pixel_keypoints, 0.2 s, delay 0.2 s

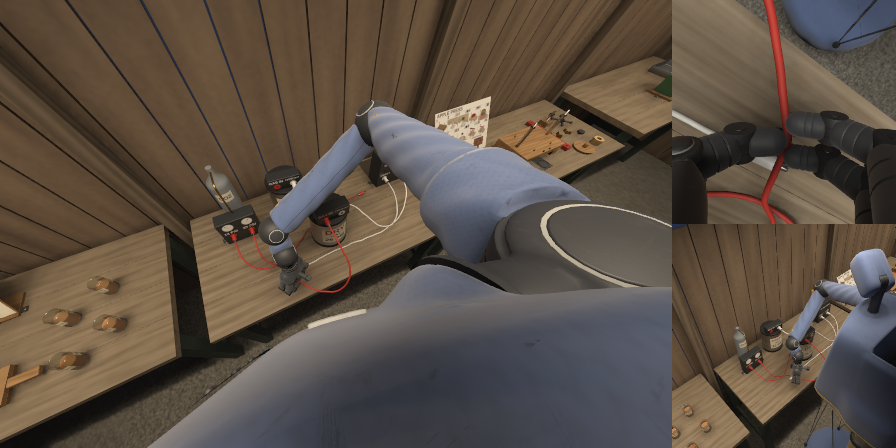R -164 239 943, 0 53 85, -55 71 -45, 0, tips 0 -10 154, 15 10 158, -15 10 157. Base. Head -26 58. Camera 970, 0 -52 -85

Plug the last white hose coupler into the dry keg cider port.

R438580485446591486443597487t500518489i500482491m500484491 B500500500 E500500
